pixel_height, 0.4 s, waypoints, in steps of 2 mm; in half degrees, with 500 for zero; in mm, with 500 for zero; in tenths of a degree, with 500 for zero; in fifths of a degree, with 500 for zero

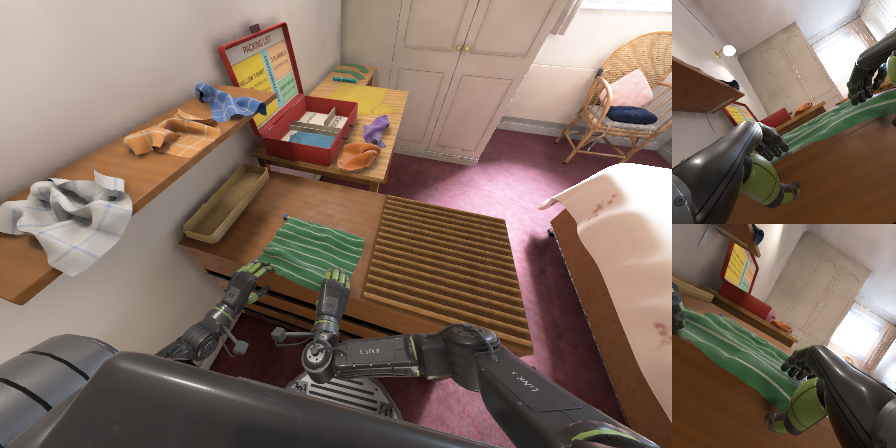R -22 626 287, 1 77 64, 23 -62 75, 64, tips 15 7 125, 21 87 126, 4 86 125, -13 87 122, -27 89 109. L -205 631 311, 41 65 64, -21 75 -63, 46, tips 15 -16 124, 21 -77 125, 4 -77 125, -13 -78 122, -28 -80 109. Base. Head 12 50. Camera 1314, 0 77 64, 100 0 0

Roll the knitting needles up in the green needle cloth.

R327285346499500500488t499506500i500493500m500495500r500491500l500491500 L269273346499500500504t500502500i500497500m500498500r500498500l500499500 B500500500 E499500
